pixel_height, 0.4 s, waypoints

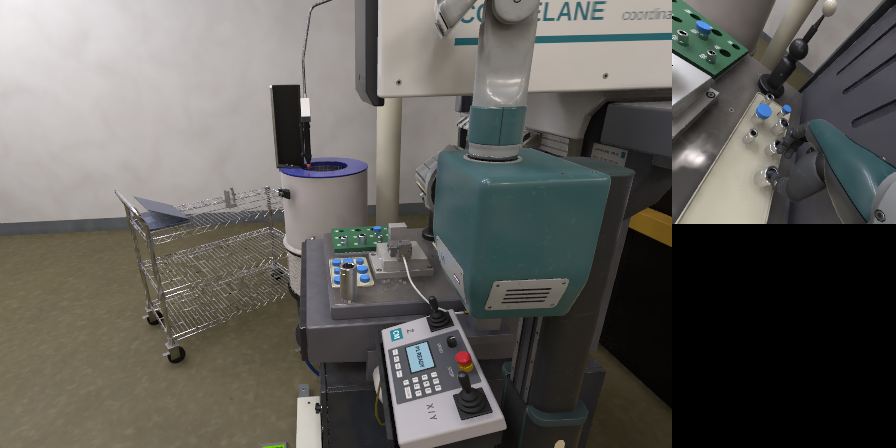R 450 515 1150, 0 100 1, 6 -1 100, 29, tips 15 25 124, 24 69 125, 6 69 125, -10 41 66, -22 39 59. Base. Camera 610, -1 36 93, 100 3 0

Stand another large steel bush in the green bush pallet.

R482244087500500500499t500501500i500500500r500500500l500500499 B500500500
